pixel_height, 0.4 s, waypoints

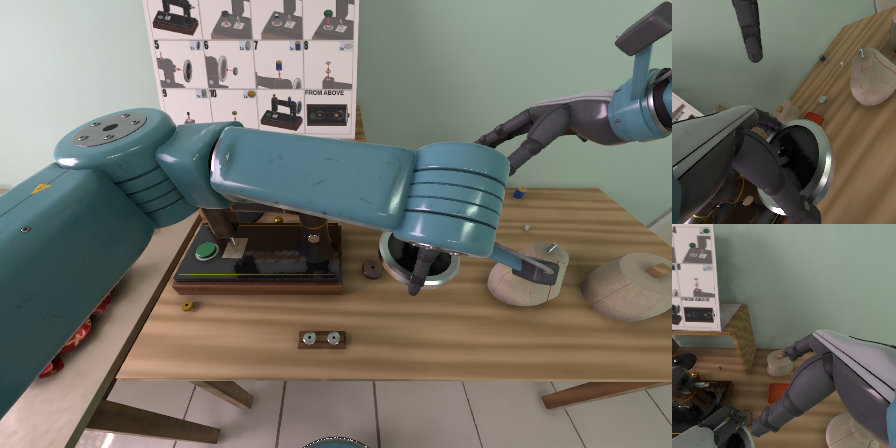R 228 194 323, -60 79 12, 32 10 94, 96, tips 15 -12 123, 23 101 126, 6 106 125. L 130 304 238, 2 100 5, -30 5 -95, 96, tips 15 23 117, 22 -111 121, 4 -110 124. Base. Head 0 46. Camera 539, 0 72 70, 100 0 0

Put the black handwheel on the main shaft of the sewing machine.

R473167338477507526500t500500500i500504498m500500500 L405196334500486501500t498486504i497526506m501513502 B500500500
